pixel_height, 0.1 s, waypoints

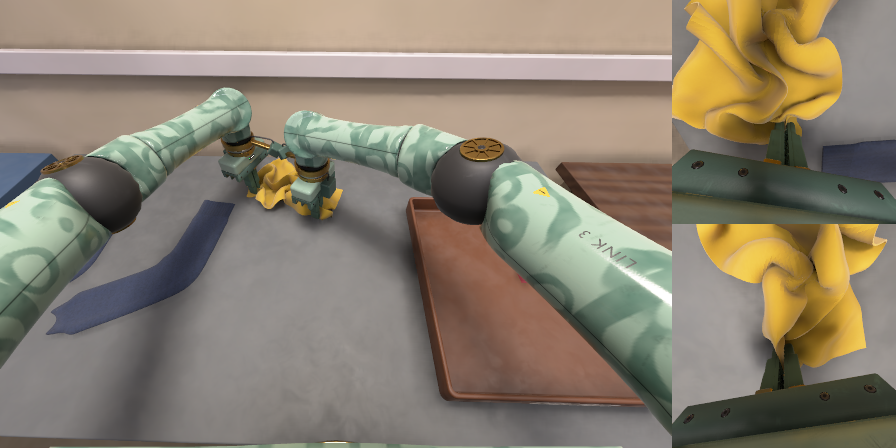R -46 471 408, 0 100 -1, 43 0 90, 4. L -214 473 493, 0 100 0, -43 0 -90, 2. Base. Head 0 52. Camera 487, 0 79 62, 100 0 0

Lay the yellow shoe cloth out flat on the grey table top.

R316213008500500501496 L254188010500500499498 B500501500 E501501
